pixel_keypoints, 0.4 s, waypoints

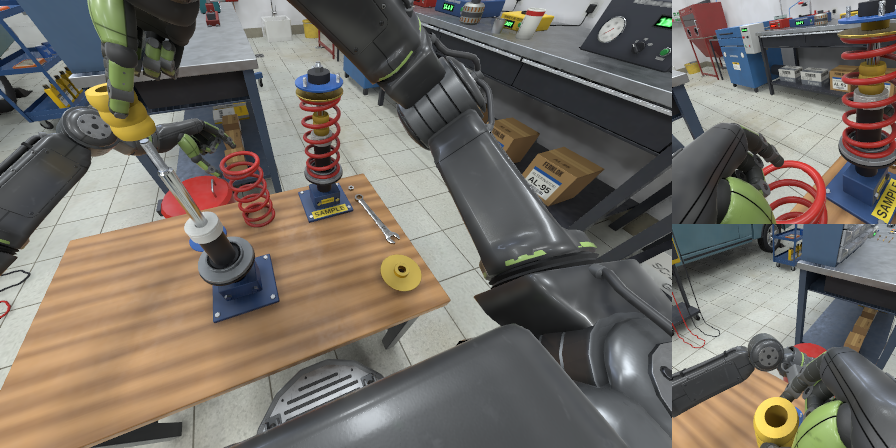R -241 -142 253, -47 77 42, -57 -63 52, 23, tips 15 20 124, 15 71 126, 6 45 62, -10 43 56, -22 42 51. L -268 -159 553, 54 44 72, -17 89 -41, 50, tips 15 -2 125, 15 -91 126, 6 -44 74, -10 -40 66, -22 -39 60. Base. Camera 1205, 0 -64 -77

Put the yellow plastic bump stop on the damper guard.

R353305855339435821336421773t501518496i502482496m500500501r500499500l500500500 L336343501381419498394382503t500500500i500500500m500500499r500500500l500500500 B500500500
